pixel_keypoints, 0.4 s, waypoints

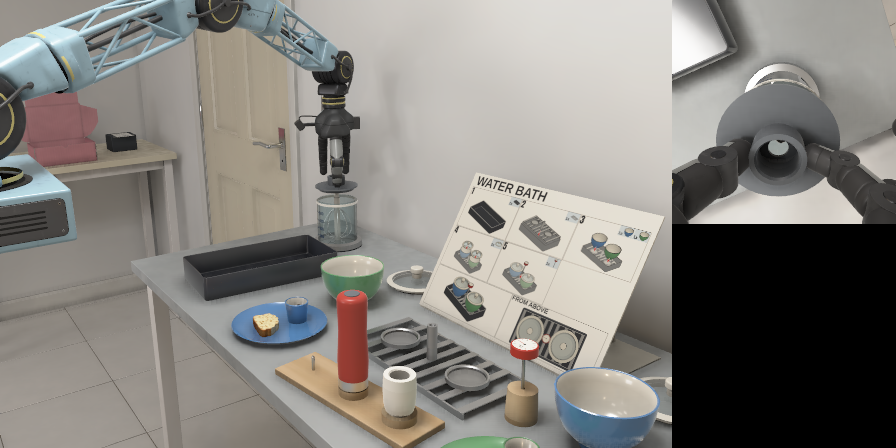R 1 -127 1756, 3 96 29, -5 -29 96, 38, tips 0 -37 175, 30 95 175, 0 24 177, -30 95 176. Camera 571, -2 -96 -29

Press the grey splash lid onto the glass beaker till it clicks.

R498372504500442509499437501t500540483i500500500m500443463r500500500
